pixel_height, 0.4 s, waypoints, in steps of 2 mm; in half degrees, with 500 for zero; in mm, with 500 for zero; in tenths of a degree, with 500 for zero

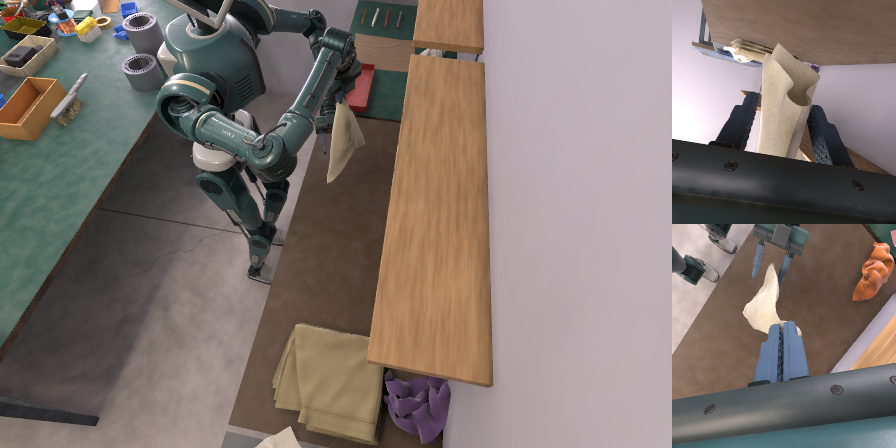R 14 697 851, 5 95 30, 76 -23 61, 2. L -9 981 921, 11 34 -93, 99 0 11, 50. Base. Camera 1929, 0 85 53, 100 0 0

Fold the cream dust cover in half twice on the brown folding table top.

R340097616500500500501 L333149474500500500500 B500500500
